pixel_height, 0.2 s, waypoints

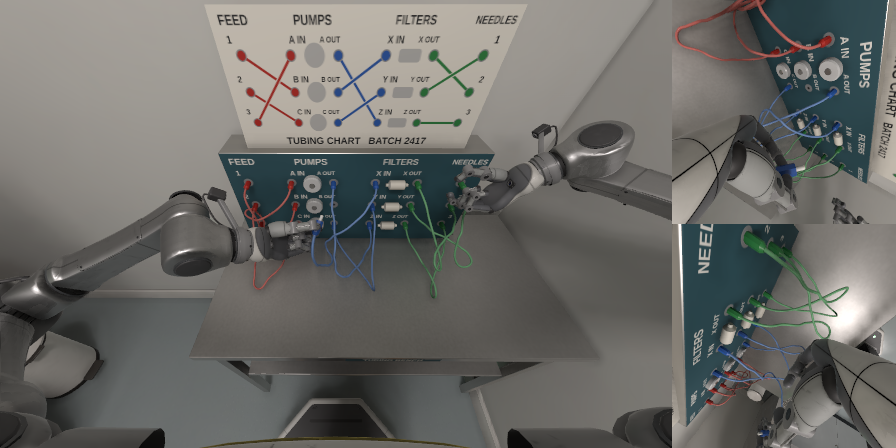R 258 303 405, -100 0 9, 0 100 0, 17, tips 16 27 122, 18 74 124, 7 47 80, -11 44 71. L -34 350 324, 97 -9 22, 2 -89 -45, 2, tips 18 -38 121, 18 -64 124, 7 -49 68, -11 -47 60. Base. Head 0 46. Camera 684, 0 72 69, 100 0 0

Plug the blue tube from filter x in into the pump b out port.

R451186380500500500501t500500500i500500500m499500500r500500500 L319227334500500500498t501490496i502513494m500500500r500500500 B500500500
